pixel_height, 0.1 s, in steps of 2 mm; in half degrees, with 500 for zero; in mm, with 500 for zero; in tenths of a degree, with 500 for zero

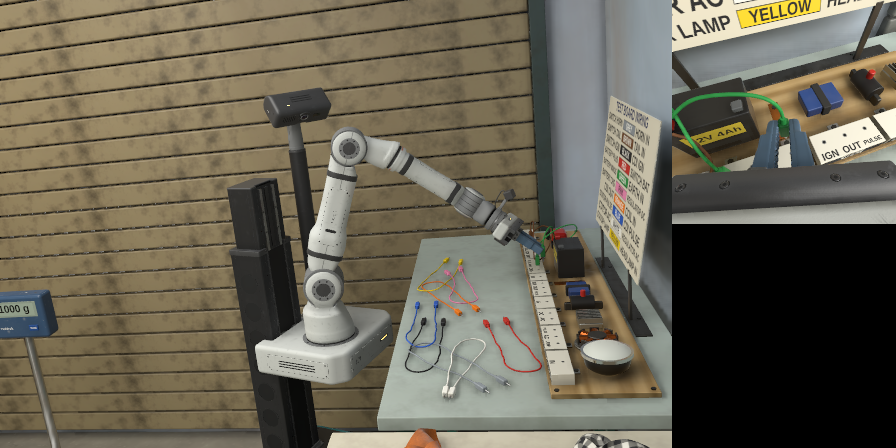R 480 599 1817, 73 57 -37, -44 -2 -90, 11. Base. Camera 1534, -3 25 97, 99 12 0

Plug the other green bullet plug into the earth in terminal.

R540257454501500499489 B500500500
